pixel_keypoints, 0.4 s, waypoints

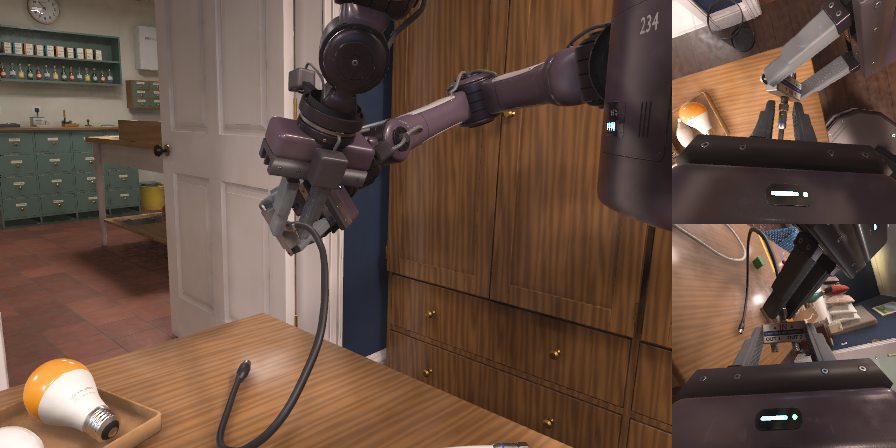R -63 -1 671, -44 45 -78, -49 -85 -21, 54. L -52 2 634, -33 82 47, 88 9 46, 23. Base. Camera 294, 1 -98 -20

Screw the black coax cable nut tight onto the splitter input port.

R492441501461528498436466503 L436378448467487497439516500 B500500500
